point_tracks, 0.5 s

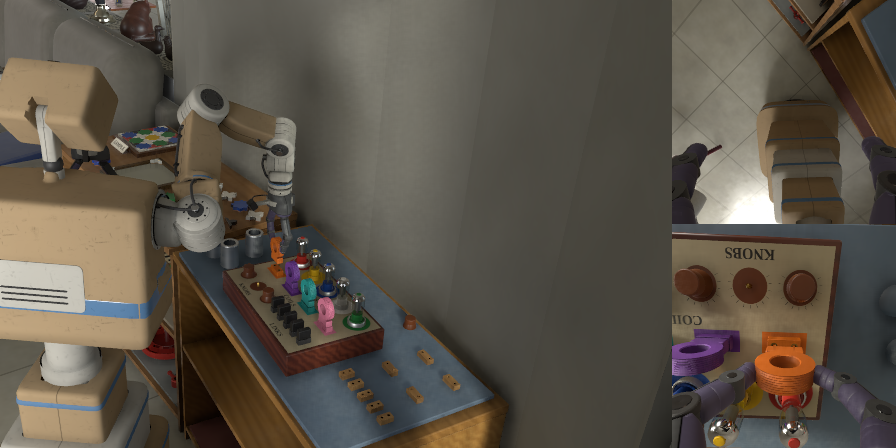R -149 49 1894, -7 89 46, -48 -43 77, 42, tips 0 -29 145, 0 30 146. L -610 -75 1865, -6 89 46, 100 8 -2, 126, tips 0 75 146, 0 -74 147. Base. Camera 1079, 6 -89 -46
0: (278.5, 199.8, 1.839)
1: (282.1, 247.4, 1.870)
2: (272.0, 236.6, 1.918)
3: (0.000, -0.029, 0.145)
4: (0.000, 0.030, 0.146)
10: (89.2, 148.9, 1.810)
11: (122.1, 195.6, 1.863)
12: (64.8, 191.0, 1.866)
13: (0.000, 0.075, 0.146)
14: (0.000, -0.074, 0.147)
base: (0.000, 0.000, 0.000)

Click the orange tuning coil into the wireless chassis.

0: (278.5, 204.4, 1.844)
1: (280.9, 250.5, 1.882)
2: (273.3, 242.1, 1.918)
3: (0.000, 0.003, 0.133)
4: (0.000, -0.014, 0.125)
10: (89.2, 149.0, 1.810)
11: (122.0, 195.6, 1.863)
12: (64.8, 191.0, 1.866)
